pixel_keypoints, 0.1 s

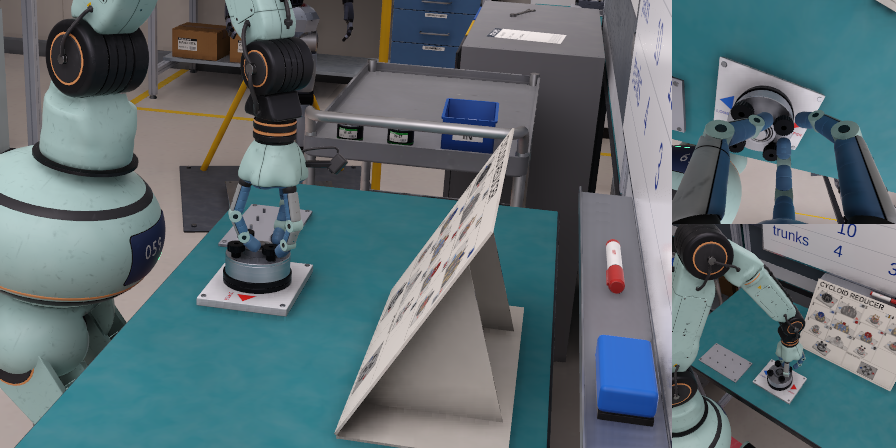R -91 25 1578, -5 94 34, -36 30 -88, 30, tips 0 -23 147, 20 12 147, -19 11 146. Base. Camera 656, 5 -94 -34

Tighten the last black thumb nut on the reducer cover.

R437403500433517499436533501t500500500i500500500m500500500 B500500500
